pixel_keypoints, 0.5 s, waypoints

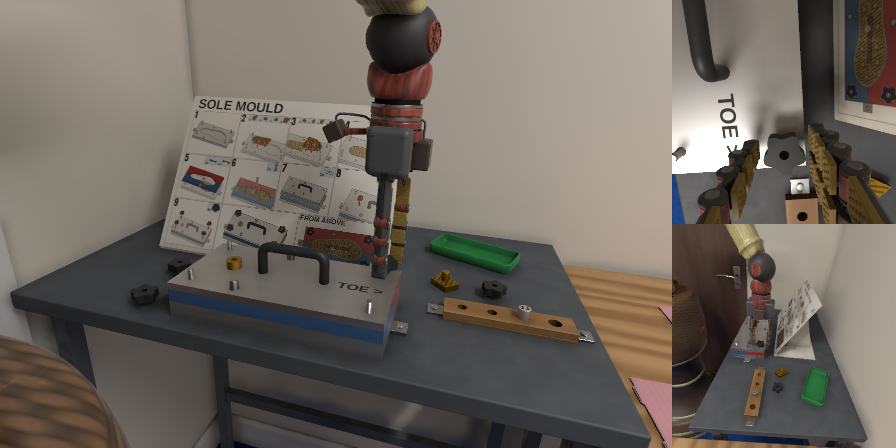R 67 44 570, -4 94 35, 31 -32 89, 44. Camera 320, 3 -94 -35

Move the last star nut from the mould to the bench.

R554421499532547547561546457
